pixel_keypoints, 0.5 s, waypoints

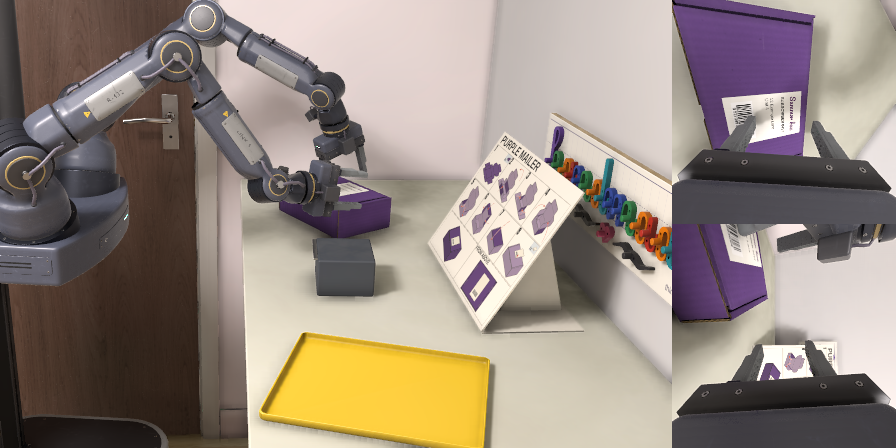R 48 -74 1741, 82 1 57, 19 -95 -25, 59. L 28 -114 1911, 22 82 53, 81 -45 37, 80. Base. Camera 1518, 4 -94 -35

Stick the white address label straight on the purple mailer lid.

R475444500517473500524420500 L482299502510353502477380502 B500500500
